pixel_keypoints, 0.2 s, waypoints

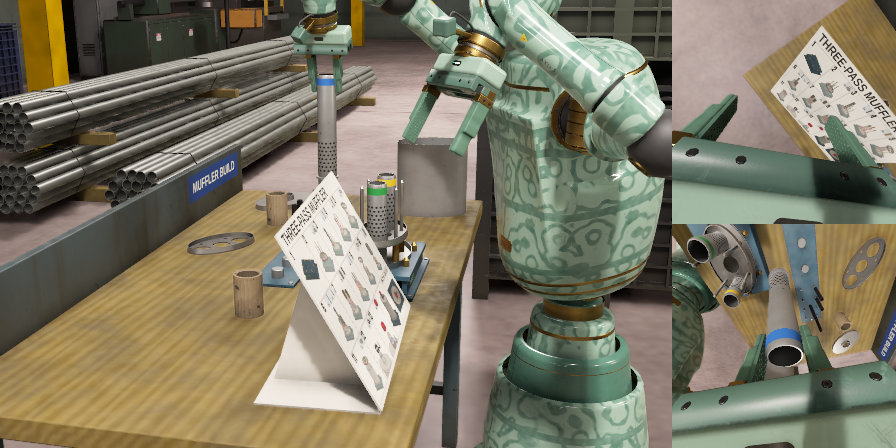R -19 -286 1742, 8 86 50, -96 -7 27, 39. L 138 -119 1188, -45 89 1, -45 -24 86, 110. Base. Camera 602, -1 -96 -28

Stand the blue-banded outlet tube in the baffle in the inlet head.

R499188480518276477495274482 L635259500 B500500500
